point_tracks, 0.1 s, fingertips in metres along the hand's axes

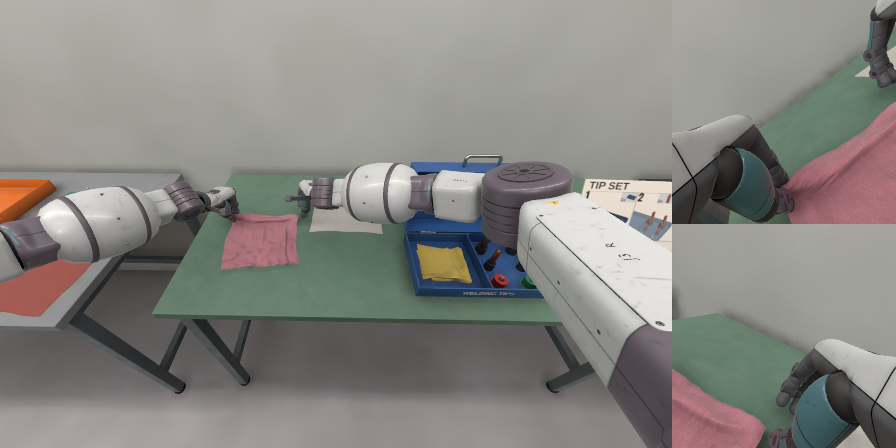R -122 -56 935, -28 56 78, -11 -82 56, 29, tips 21 34 153, 30 83 154, 6 83 155. L -368 -30 914, 2 56 83, -10 83 -55, 0, tips 20 -49 154, 26 -66 155, 6 -61 154. Base. Head 0 44. Camera 646, 0 -72 -69
0: (308.2, 185.6, 0.841)
1: (302.1, 213.0, 0.921)
2: (301.6, 202.5, 0.948)
3 thumb: (0.021, 0.034, 0.153)
4 index: (0.030, 0.083, 0.154)
5 middle: (0.006, 0.083, 0.155)
10: (219.9, 193.0, 0.815)
11: (232.2, 217.1, 0.909)
12: (234.0, 212.6, 0.920)
13 thumb: (0.020, -0.049, 0.154)
14 index: (0.026, -0.066, 0.155)
15 middle: (0.006, -0.061, 0.154)
base: (0.000, 0.000, 0.000)
head: (0.000, 0.767)

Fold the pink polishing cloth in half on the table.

0: (310.1, 183.1, 0.839)
1: (303.9, 210.8, 0.919)
2: (303.3, 200.3, 0.946)
10: (219.9, 193.1, 0.815)
11: (232.1, 217.1, 0.909)
12: (233.9, 212.6, 0.920)
13 thumb: (0.024, -0.077, 0.143)
14 index: (0.029, -0.044, 0.147)
15 middle: (0.007, -0.054, 0.151)
